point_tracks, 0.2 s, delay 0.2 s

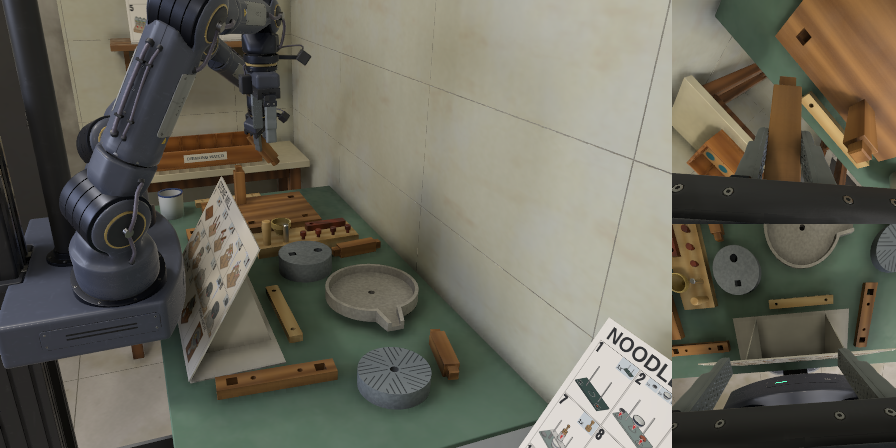R -150 -198 1184, -1 91 41, 34 38 -86, 110. L -238 -260 1834, -3 62 78, -49 67 -56, 31. Base. Camera 726, 1 -91 -41
0: (260.7, 69.4, 1.135)
1: (256.4, 121.1, 1.240)
2: (270.8, 136.1, 1.128)
10: (258.6, 113.8, 1.740)
11: (256.9, 147.3, 1.820)
12: (265.8, 137.9, 1.848)
base: (0.000, 0.000, 0.000)

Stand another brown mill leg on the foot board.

0: (260.6, 69.4, 1.135)
1: (256.3, 121.1, 1.239)
2: (270.7, 136.2, 1.128)
10: (273.5, 125.1, 1.746)
11: (269.6, 152.2, 1.840)
12: (274.2, 149.3, 1.849)
